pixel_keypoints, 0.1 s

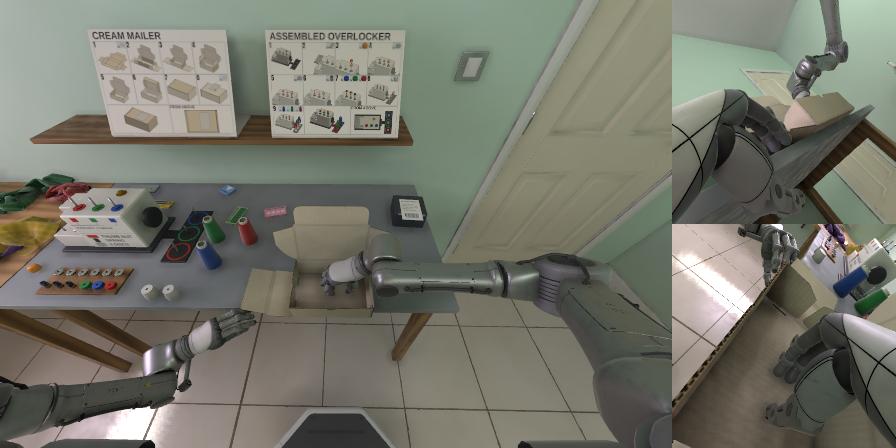R 12 206 732, 0 62 78, -100 -3 2, 31, tips 15 26 134, 25 72 135, 7 74 136, -11 75 131. L -265 304 707, 76 -6 65, -46 65 60, 54, tips 13 -16 134, 25 -86 136, 6 -86 135, -11 -86 131. Base. Head 0 46. Camera 1448, 0 -70 -72

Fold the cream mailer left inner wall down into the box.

R504575515513601513495600514t500501500i501508502 L361654456405645456412631463t500500500m500500499r500500500 B500500500
